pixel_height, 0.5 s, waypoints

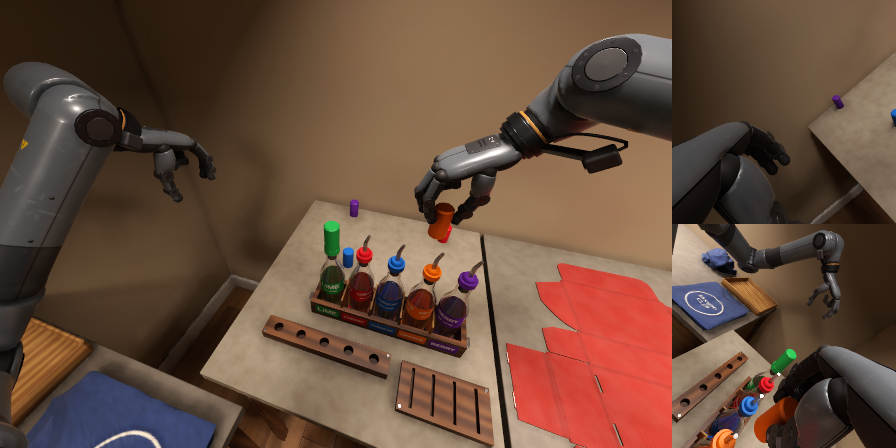R 179 271 333, -5 100 1, -98 -5 20, 22, tips 17 27 123, 25 65 125, 6 67 124, -14 43 56. L -290 284 448, 2 100 6, -37 7 -93, 64, tips 16 -6 123, 27 -87 125, 6 -87 125, -13 -40 66. Base. Head 8 41. Camera 602, 0 66 75, 100 0 0

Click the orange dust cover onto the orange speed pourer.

R450226325499500500485t501519495i499491498m500490496r500500500 L191182318t500500500i500500500m500500500r500500500 B500500500 E501500
